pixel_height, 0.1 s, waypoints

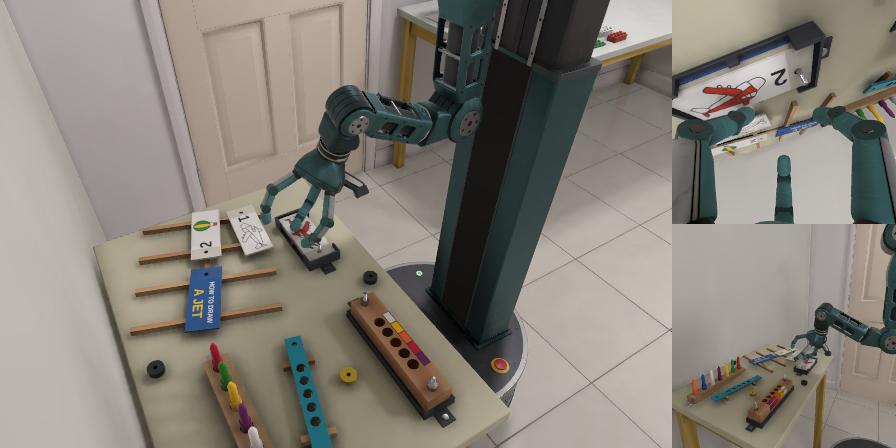R -90 612 687, -51 73 -45, -12 -58 -81, 77, tips 0 -47 153, 40 23 152, -41 23 153. Base. Camera 678, -1 66 75, 100 1 0

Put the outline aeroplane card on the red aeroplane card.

R282226069486532495501t500501500i500500500m500499500 B500500500
